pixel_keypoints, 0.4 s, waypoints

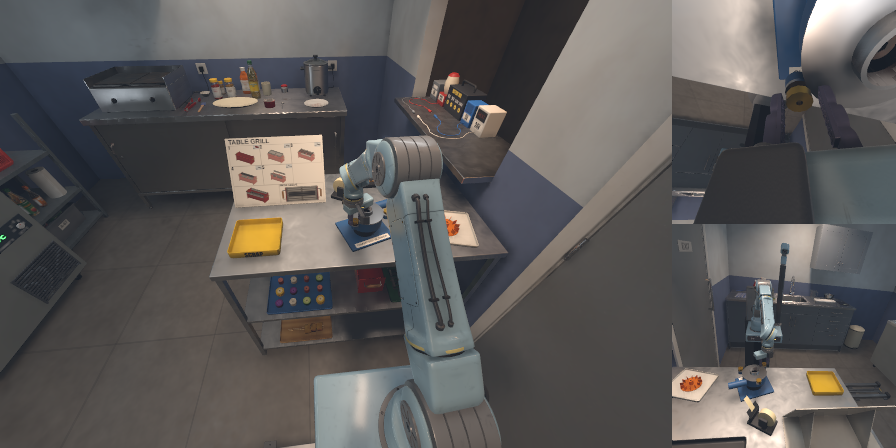R 57 -10 865, 0 71 70, 83 -39 40, 34. Base. Head -6 44. Camera 1581, 0 -72 -70

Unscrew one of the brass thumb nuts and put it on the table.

R515451512507488531522493491 B500500500
